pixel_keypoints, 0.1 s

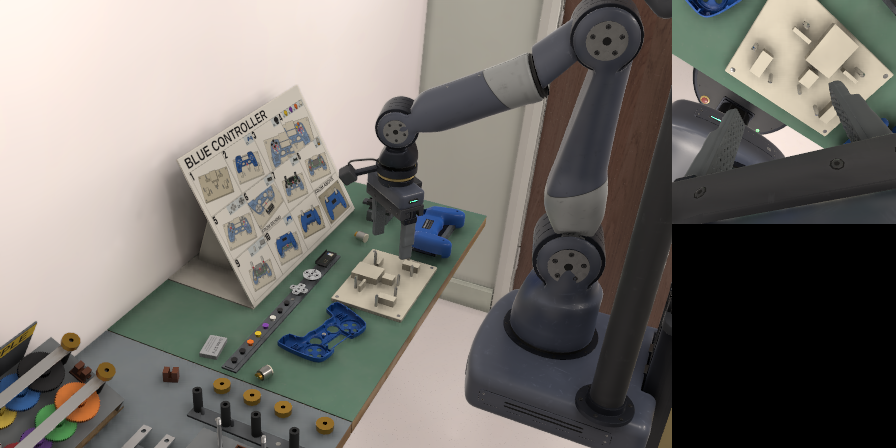R 98 27 1396, -2 85 52, -48 -47 75, 78. Base. Camera 858, 4 -86 -51

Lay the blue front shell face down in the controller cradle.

R536468478551578481516539477 B500500500
